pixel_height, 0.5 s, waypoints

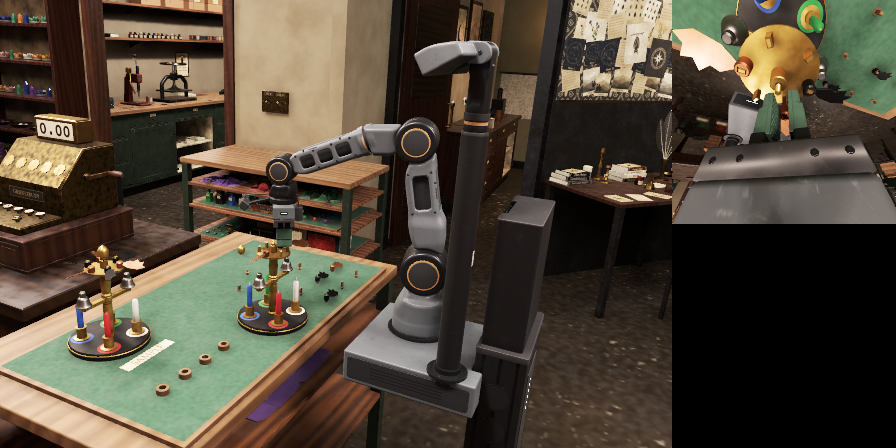R -112 494 1385, 3 100 0, -10 1 99, 13. Base. Camera 731, 1 30 95, 100 -4 0

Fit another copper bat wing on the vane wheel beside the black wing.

R283244223500502500487 B500500500
